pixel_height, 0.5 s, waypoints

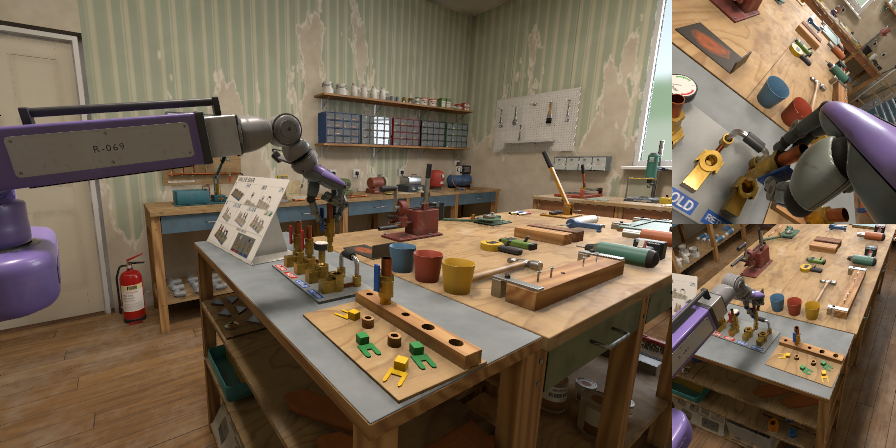R -21 134 828, 2 100 -2, 87 -1 50, 27, tips 15 27 122, 24 69 123, 6 69 123, -8 28 65, -17 31 57. Base. Camera 323, 0 18 98, 100 0 0

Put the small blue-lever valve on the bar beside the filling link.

R318228150501501500486t502519493i498488497m500490496r500500499l500500501 B500500500
